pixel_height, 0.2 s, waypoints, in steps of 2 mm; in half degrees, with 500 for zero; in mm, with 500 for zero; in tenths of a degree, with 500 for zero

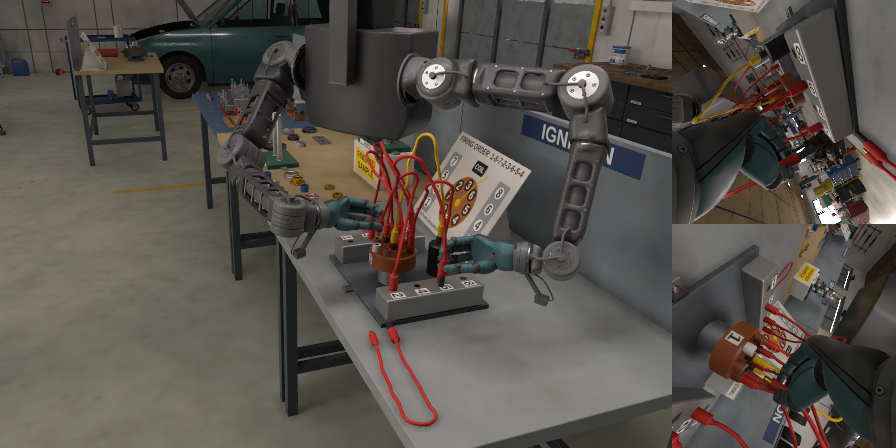R 104 515 1221, 98 16 -9, 8 3 100, 10, tips 16 36 124, 21 61 126, 4 61 125, -12 55 122. L 239 535 1054, -96 12 -26, 26 1 -97, 9, tips 16 -36 123, 22 -60 125, 4 -60 124, -13 -58 122. Base. Camera 1500, 1 39 92, 100 -2 0

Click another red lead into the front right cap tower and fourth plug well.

R380222492500497500490t501516494i499487496m500495498r500500500 L452263482500497500491t501481492i499513495m500504498r500502500 B499501488
